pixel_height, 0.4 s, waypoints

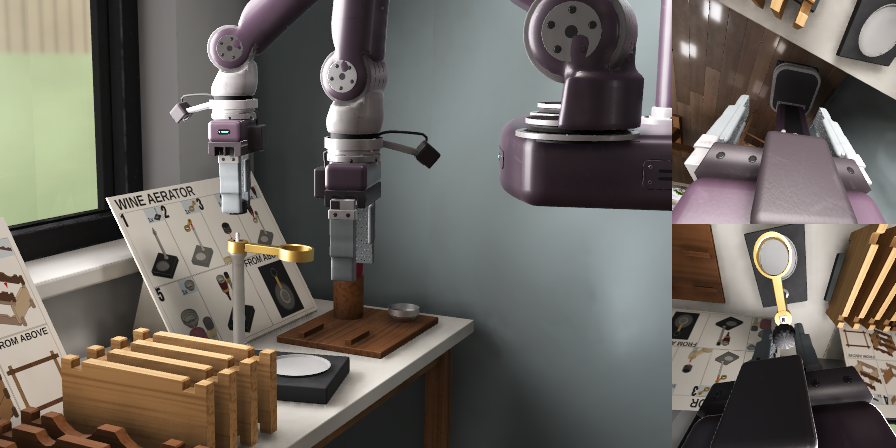R -146 207 1399, 1 100 0, -20 0 -98, 30. L 22 241 1144, 0 100 0, 24 0 97, 94. Base. Camera 481, 0 17 99, 100 0 0

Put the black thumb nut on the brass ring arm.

R236204270500500500470 L353261240500500500500 B500500500
